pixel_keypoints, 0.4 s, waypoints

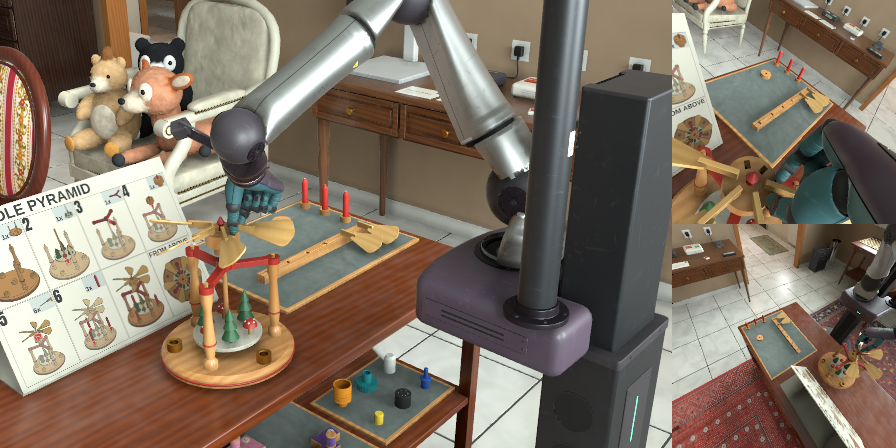R -159 -2 1335, -24 83 50, 34 -41 84, 5, tips 15 32 124, 16 60 126, 7 44 66, -10 42 58, -22 41 53. Base. Camera 790, 1 -92 -40

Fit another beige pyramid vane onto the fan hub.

R416395498398498496406486499t500497500i500504500m500500506r500499504l500499505 B500500500
